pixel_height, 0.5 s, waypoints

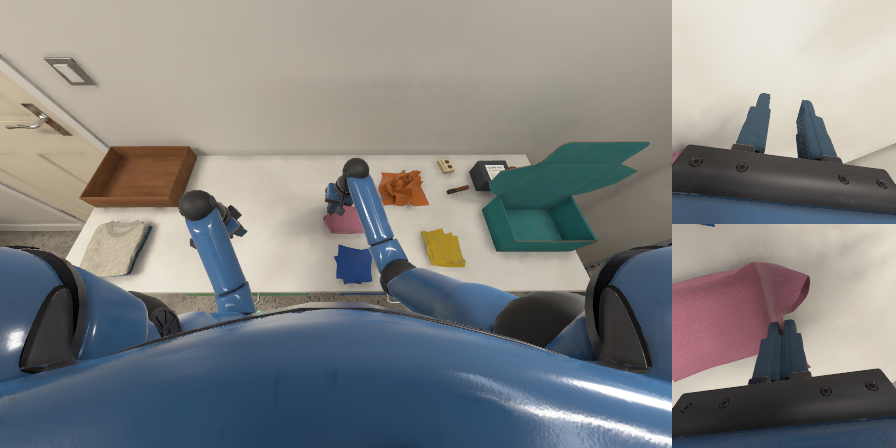R -18 716 429, -34 94 0, -94 -34 -1, 4. L -325 670 326, 0 98 21, -71 -15 69, 31. Base. Head 0 63. Camera 802, 0 89 46, 100 0 0

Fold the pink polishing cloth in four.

R338207094500501514499 L237227132 B500500500
